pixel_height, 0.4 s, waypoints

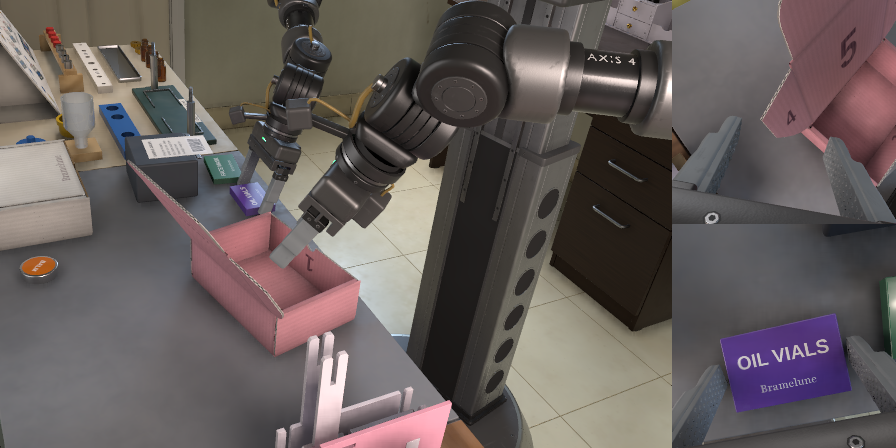R -83 651 1121, -31 94 -16, -46 0 89, 95. L 0 430 654, -48 86 18, 34 -1 94, 66. Base. Camera 668, 5 53 85, 99 -10 0

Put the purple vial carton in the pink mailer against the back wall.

R254193018499500500494 L296237238500499500500 B501500500
